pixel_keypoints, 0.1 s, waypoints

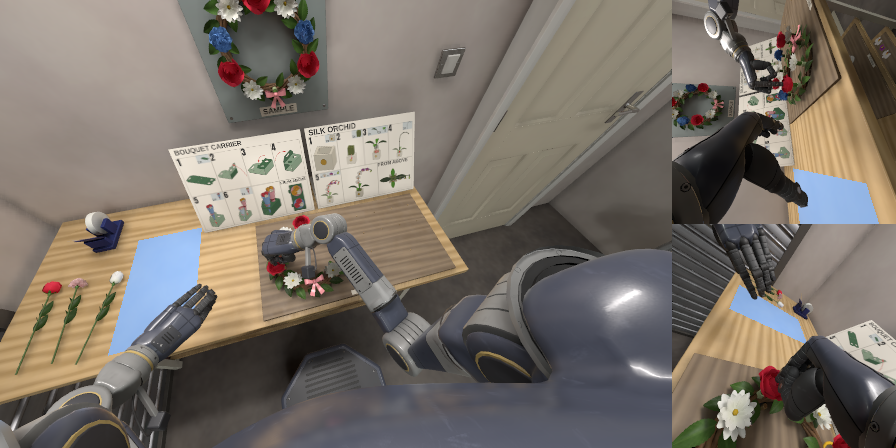R -179 113 663, -25 56 79, -96 -21 -16, 0, tips 21 44 80, 17 47 124, 6 43 74, -10 40 67, -22 39 60. L -357 218 548, -40 -4 92, -75 59 -30, 96, tips 15 12 123, 21 -106 124, 4 -106 125, -13 -107 122, -28 -104 102. Base. Head -15 55. Camera 709, 0 -57 -82

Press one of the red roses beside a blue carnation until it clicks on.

R442531521444560518438558518t500500500i500502501m500500500r500500500l500500500 L342666501332657500376607502 B500500500
